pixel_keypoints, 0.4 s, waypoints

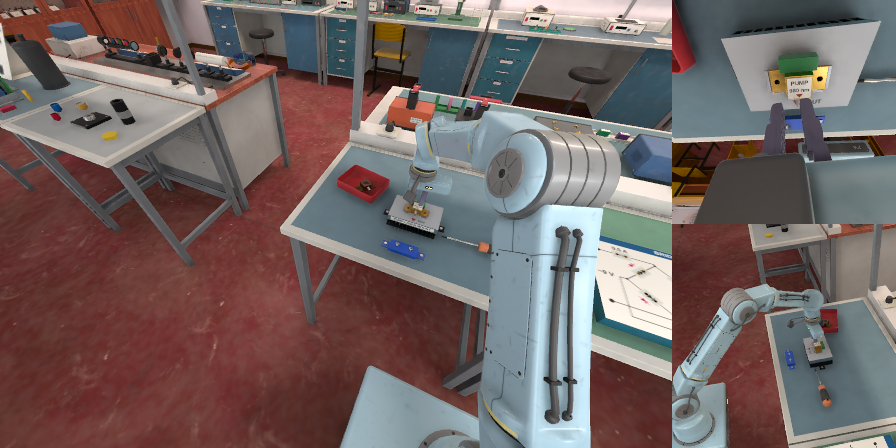R 223 -70 740, -1 66 75, 95 23 -19, 16. Camera 599, 0 -67 -75

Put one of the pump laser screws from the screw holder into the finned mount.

R580431444563485438576479464
